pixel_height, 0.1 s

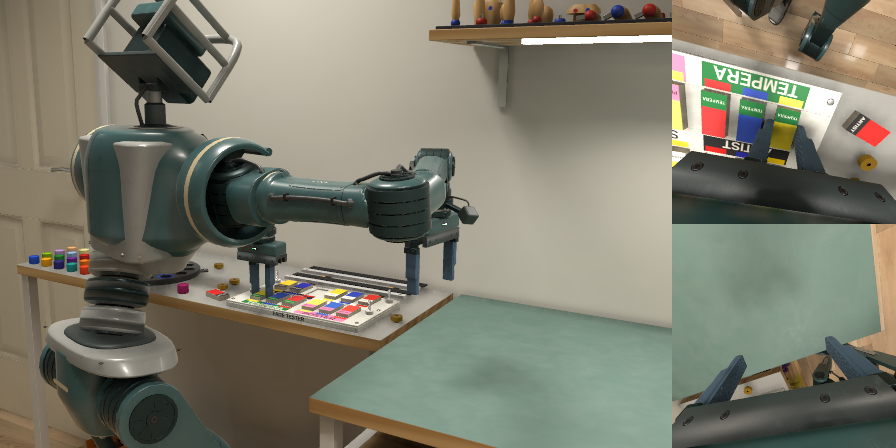R 176 351 1258, 1 100 0, -63 0 -77, 110. L -170 483 1628, 0 100 1, -86 0 50, 29. Base. Camera 514, 0 19 98, 100 -1 0

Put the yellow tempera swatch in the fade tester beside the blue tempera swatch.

R430279163 L261290030500500500515 B500500500
